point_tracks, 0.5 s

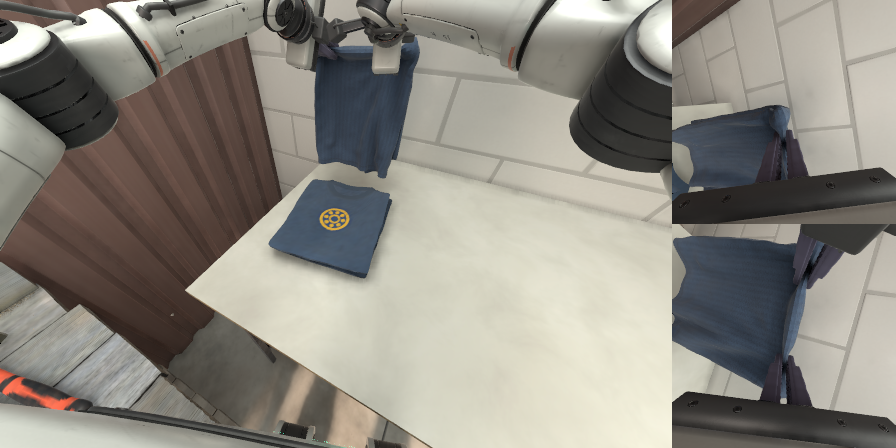R 128 -397 519, 25 -40 88, 1 -91 -41, 8. L -10 -428 552, 35 -37 86, 21 -87 -45, 9. Base. Head 8 46. Camera 503, 0 -70 -72
0: (388.6, 33.3, 0.412)
1: (389.7, 58.9, 0.524)
2: (391.1, 44.1, 0.513)
10: (309.4, 31.4, 0.449)
11: (332.3, 42.3, 0.546)
12: (330.0, 56.5, 0.559)
base: (0.000, 0.000, 0.000)
head: (0.141, 0.799)

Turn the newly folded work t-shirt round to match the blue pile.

0: (387.9, 53.7, 0.459)
1: (389.7, 70.5, 0.568)
2: (390.7, 58.9, 0.558)
10: (316.5, 50.4, 0.495)
11: (336.3, 56.3, 0.591)
12: (334.5, 67.3, 0.603)
head: (0.142, 0.799)
